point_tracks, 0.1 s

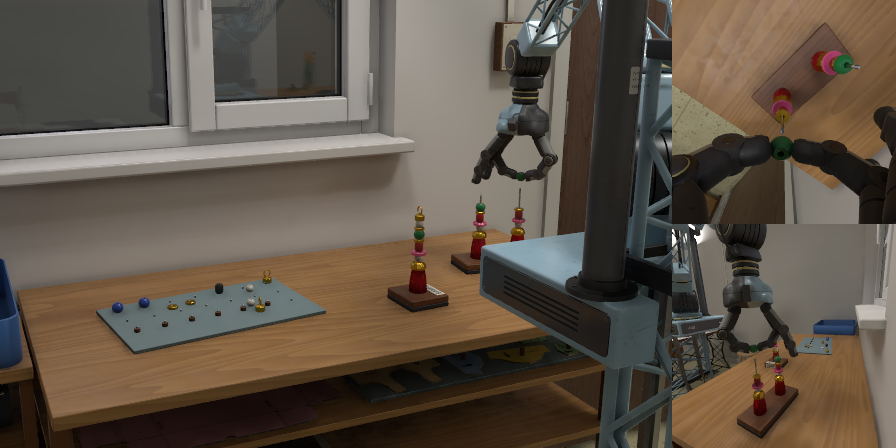R 429 -107 2008, -1 97 26, -86 -14 48, 16, tips 0 -23 158, 30 95 176, 0 16 159, -30 94 176. Base. Camera 629, 0 -97 -26
0: (522.3, 126.0, 1.977)
1: (526.6, 178.1, 2.000)
2: (511.6, 176.4, 2.017)
3: (0.000, -0.023, 0.158)
4: (0.030, 0.095, 0.176)
5: (0.000, 0.016, 0.159)
6: (-0.030, 0.094, 0.176)
base: (0.000, 0.000, 0.000)

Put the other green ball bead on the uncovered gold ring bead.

0: (522.1, 130.9, 1.979)
1: (523.4, 182.6, 2.005)
2: (514.4, 181.5, 2.016)
3: (0.000, -0.018, 0.156)
5: (0.000, 0.009, 0.155)
6: (-0.030, 0.094, 0.177)
